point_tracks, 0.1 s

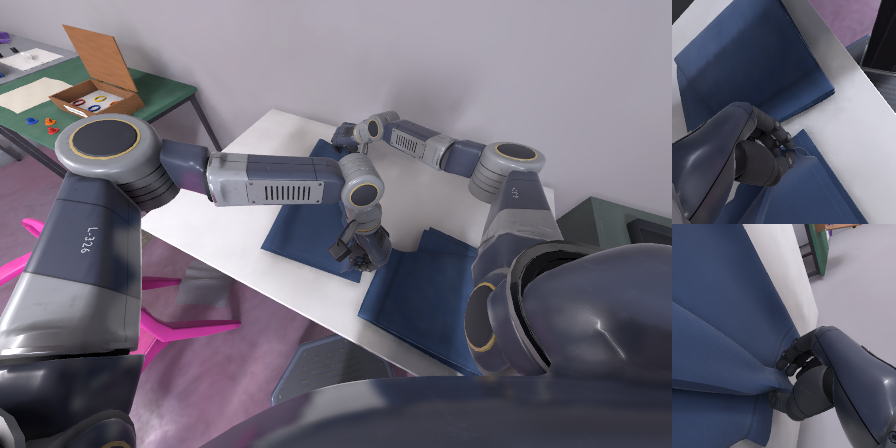R 35 -263 802, 11 8 99, -93 -34 13, 27, tips 15 26 125, 21 68 125, 4 68 125, -13 68 121, -28 70 109. L 45 87 527, -38 40 83, -84 -52 -14, 0, tips 17 -44 122, 23 -57 125, 4 -53 124, -12 -51 122, -27 -53 109. Base. Head -15 56. Camera 1329, 0 -56 -83
0: (342.1, 133.6, 0.684)
1: (350.9, 151.5, 0.799)
2: (338.7, 147.6, 0.805)
3: (0.015, 0.026, 0.125)
4: (0.021, 0.068, 0.125)
5: (0.004, 0.068, 0.125)
6: (-0.013, 0.068, 0.121)
7: (-0.028, 0.070, 0.109)
10: (382.8, 243.6, 0.427)
11: (350.7, 257.9, 0.526)
12: (357.7, 262.1, 0.529)
13: (0.017, -0.044, 0.122)
14: (0.023, -0.057, 0.125)
15: (0.004, -0.053, 0.124)
16: (-0.012, -0.051, 0.122)
17: (-0.027, -0.053, 0.109)
base: (0.000, 0.000, 0.000)
head: (-0.262, 0.976)

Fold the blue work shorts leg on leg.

0: (340.1, 133.5, 0.684)
1: (351.7, 151.4, 0.797)
2: (338.2, 148.1, 0.807)
3: (0.015, 0.024, 0.125)
4: (0.021, 0.070, 0.125)
5: (0.004, 0.070, 0.125)
6: (-0.013, 0.071, 0.121)
7: (-0.028, 0.073, 0.109)
13: (0.019, -0.067, 0.110)
14: (0.020, -0.040, 0.118)
15: (0.005, -0.048, 0.121)
16: (-0.012, -0.050, 0.122)
